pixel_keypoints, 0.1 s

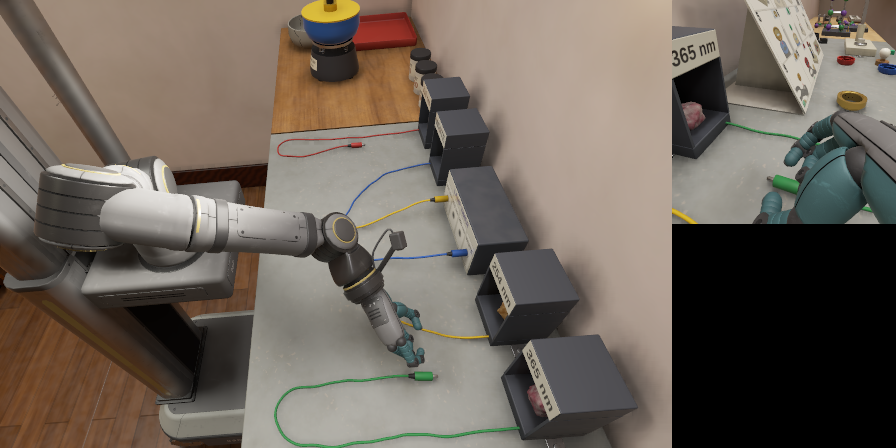R 135 183 588, 73 46 50, -4 76 -65, 17, tips 14 19 90, 14 60 91, 5 37 62. Base. Camera 631, -6 -65 -76

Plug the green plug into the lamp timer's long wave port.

R524683500577697499581738494t500500500i499500500m501500500 B500500500
